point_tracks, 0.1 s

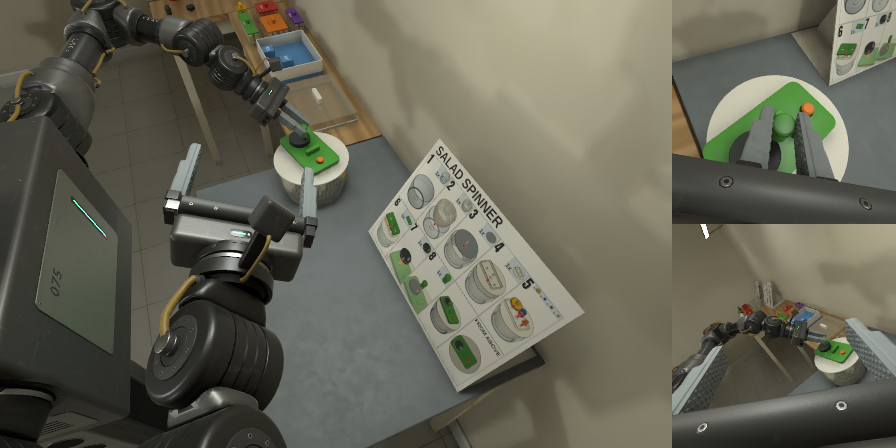R -90 -59 414, -2 -77 64, 96 17 24, 110. L -82 -238 934, 77 53 36, -27 78 -56, 20. Camera 818, -2 -59 -81
0: (234.9, 261.1, 0.337)
1: (188.6, 155.9, 0.398)
2: (309.8, 180.9, 0.429)
10: (260.0, 93.6, 0.891)
11: (298.6, 130.9, 0.922)
12: (303.9, 120.4, 0.945)

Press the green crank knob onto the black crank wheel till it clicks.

0: (235.1, 261.3, 0.337)
1: (188.8, 156.0, 0.398)
2: (310.1, 181.0, 0.429)
10: (260.9, 93.0, 0.899)
11: (301.2, 126.2, 0.939)
12: (303.4, 121.0, 0.950)
